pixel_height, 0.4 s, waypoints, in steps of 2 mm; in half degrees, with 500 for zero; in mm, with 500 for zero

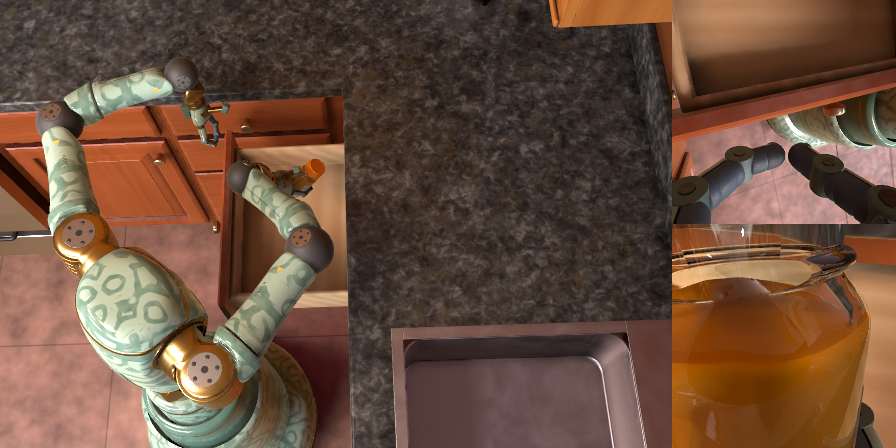R -141 1462 693, 71 68 18, 22 3 -97, 0, tips 0 -12 92, 0 -7 90. L -341 1411 779, 22 90 -38, -22 -33 -92, 1, tips 0 7 94, 0 -5 93. Camera 2330, -6 92 38, 100 6 0

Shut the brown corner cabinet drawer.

R302193422493501534500t500524483i500473470 L202154430486480498515t500507503i500491503
